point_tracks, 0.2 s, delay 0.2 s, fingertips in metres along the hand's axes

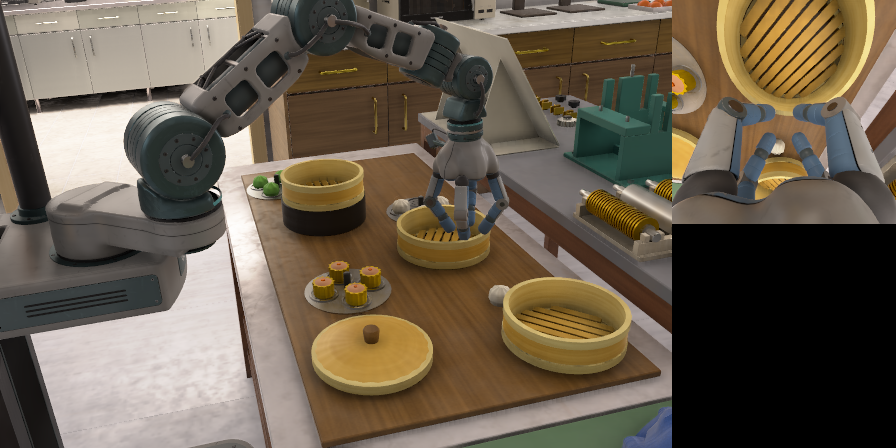R 232 0 1146, 9 92 37, 95 4 -32, 40, tips 0 -29 157, 30 0 157, 0 29 157, -30 0 157. Base. Camera 1306, -5 -91 -42
0: (464.4, 158.4, 1.101)
1: (448.8, 222.6, 1.156)
2: (482.7, 223.9, 1.137)
3 thumb: (0.000, -0.029, 0.157)
4 index: (0.030, 0.000, 0.157)
5 middle: (0.000, 0.029, 0.157)
6 ring: (-0.030, 0.000, 0.157)
base: (0.000, 0.000, 0.000)

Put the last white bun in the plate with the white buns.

0: (490.8, 190.7, 1.036)
1: (474.2, 258.1, 1.088)
2: (510.7, 258.9, 1.070)
6 ring: (-0.029, 0.000, 0.157)
